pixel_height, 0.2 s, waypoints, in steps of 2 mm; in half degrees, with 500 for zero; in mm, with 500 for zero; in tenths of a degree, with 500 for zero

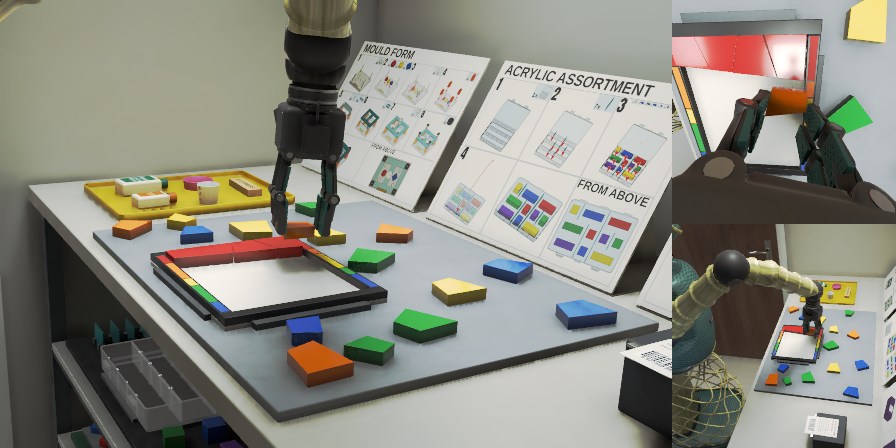R -36 301 1103, -7 100 -2, 97 7 22, 44. Base. Camera 1236, 1 27 96, 100 -3 0

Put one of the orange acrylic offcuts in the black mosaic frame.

R297220465500499501491 B500500500
